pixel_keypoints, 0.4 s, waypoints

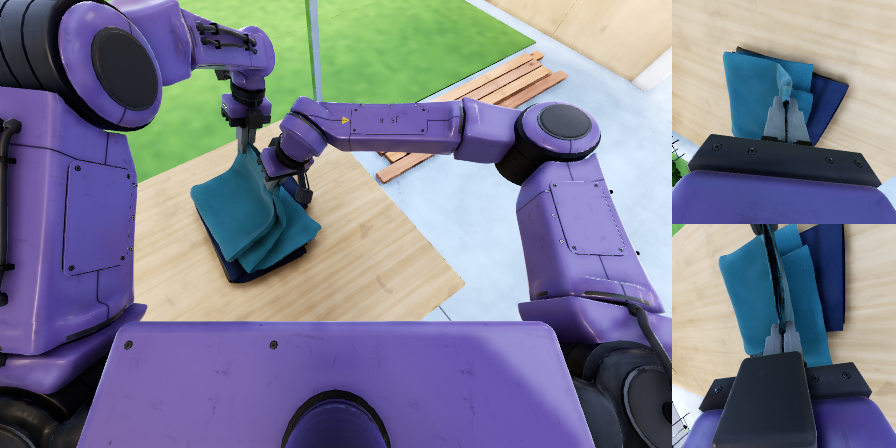R -147 -97 578, -50 28 82, 76 -32 57, 7. L -227 -196 629, -31 61 74, 75 -32 58, 7. Base. Head 0 64. Camera 623, 0 -44 -90

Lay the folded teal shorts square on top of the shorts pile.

R471405591445442571452439565 L430327580426390559419391566 B500500500 E500500
